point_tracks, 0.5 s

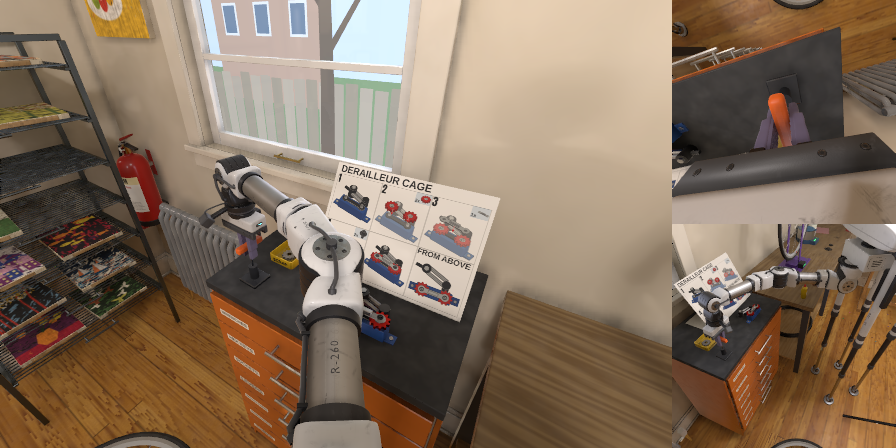R -223 72 799, 0 84 55, -82 -32 48, 16. Base. Head -8 33. Camera 595, 0 -84 -55
0: (241.0, 211.2, 0.733)
1: (253.5, 253.4, 0.791)
2: (244.1, 248.5, 0.808)
base: (0.000, 0.000, 0.000)
head: (-0.138, 0.577)

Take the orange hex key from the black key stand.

0: (239.0, 196.8, 0.711)
1: (249.8, 240.2, 0.772)
2: (244.4, 237.5, 0.782)
